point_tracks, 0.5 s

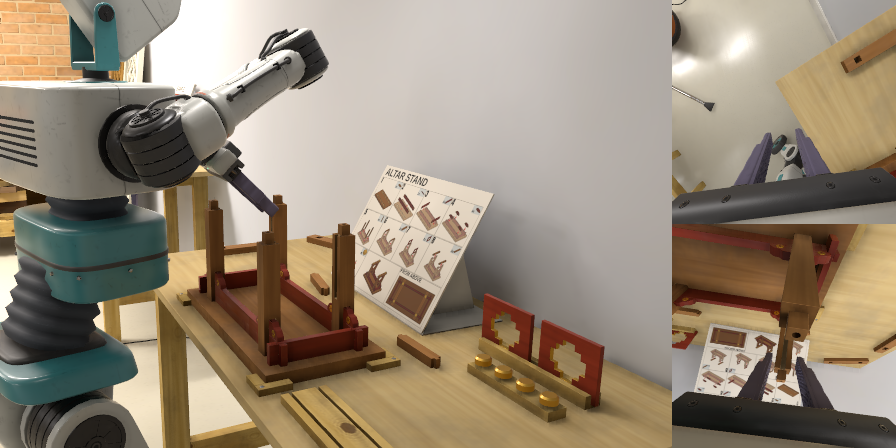R -146 -36 1416, 62 62 47, -45 -20 87, 43. L -519 -41 1645, -1 97 23, 100 0 7, 43. Base. Camera 494, 1 -97 -22
0: (225.4, 168.3, 1.359)
1: (270.9, 208.7, 1.389)
2: (260.1, 203.4, 1.443)
10: (119.7, 157.4, 1.618)
11: (135.7, 206.2, 1.647)
12: (109.7, 206.3, 1.643)
base: (0.000, 0.000, 0.000)

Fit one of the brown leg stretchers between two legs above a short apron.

0: (232.0, 123.1, 1.305)
1: (270.5, 173.4, 1.336)
2: (265.2, 164.6, 1.387)
10: (119.8, 157.4, 1.618)
11: (135.8, 206.2, 1.647)
12: (109.7, 206.3, 1.643)
